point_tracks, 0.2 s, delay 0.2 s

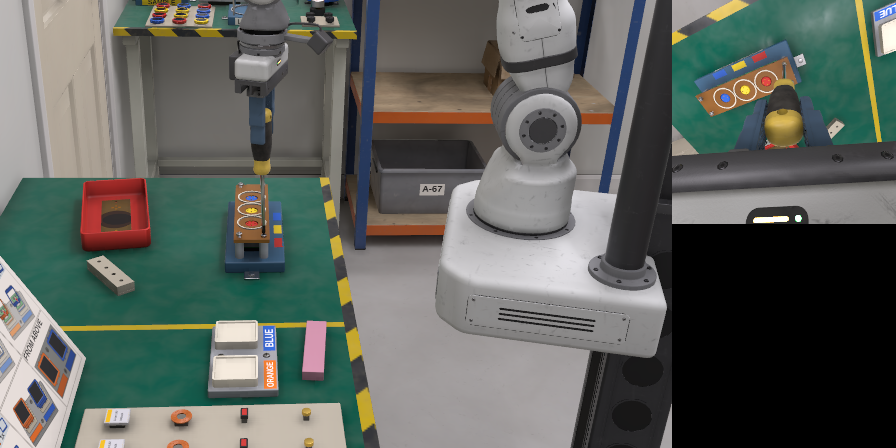R -109 -137 1285, -4 89 46, -22 44 -87, 31. Base. Camera 691, 4 -89 -45
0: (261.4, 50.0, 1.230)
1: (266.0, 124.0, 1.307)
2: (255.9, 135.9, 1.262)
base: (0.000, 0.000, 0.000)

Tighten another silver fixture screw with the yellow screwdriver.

0: (261.9, 31.1, 1.255)
1: (260.2, 107.9, 1.318)
2: (262.9, 112.5, 1.301)
